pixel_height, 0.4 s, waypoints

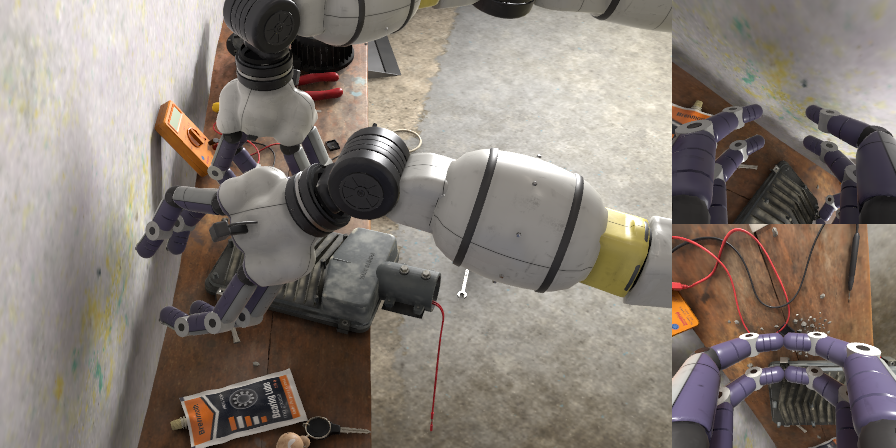R -125 1008 1136, -2 100 -5, 94 0 -34, 0, tips 29 -12 210, 29 11 210, -29 12 211, -29 -13 211. L -234 897 857, -77 63 11, -34 -55 76, 70, tips 29 48 233, 29 -48 233, -29 -47 232, -29 48 233. Camera 1035, -1 68 73, 100 2 0

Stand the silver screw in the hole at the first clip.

R272201025499500500500t500501500i500498499m500497498r500503498 L176277137500500500499t500499500i500500500m500499501r500500500
